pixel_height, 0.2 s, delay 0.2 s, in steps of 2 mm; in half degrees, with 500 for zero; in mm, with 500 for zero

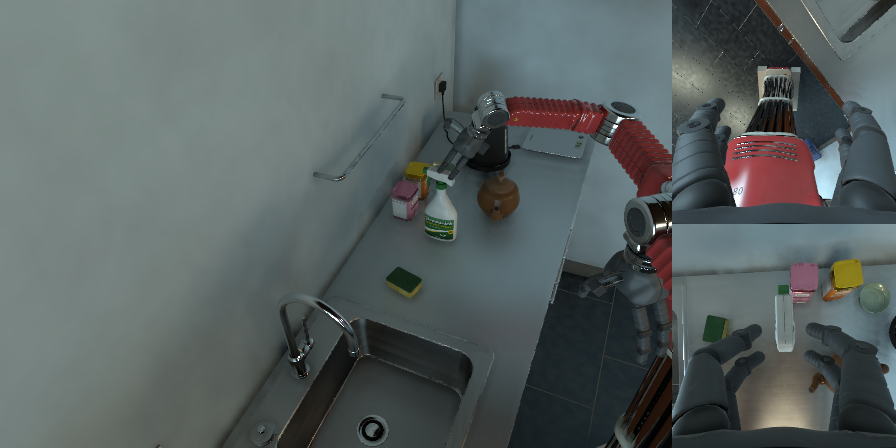R 227 909 1219, -41 88 23, 50 0 87, 49, tips 18 -32 147, 18 33 147, -18 33 146, -18 -32 146. L 402 765 537, 0 100 0, -29 0 96, 126, tips 18 74 147, 18 -74 147, -18 -74 147, -18 74 147. Camera 2111, -8 67 74, 99 12 0

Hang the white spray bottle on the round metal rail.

R444173585500500500478t500513500i500488500m500488500r500512500 L619318673
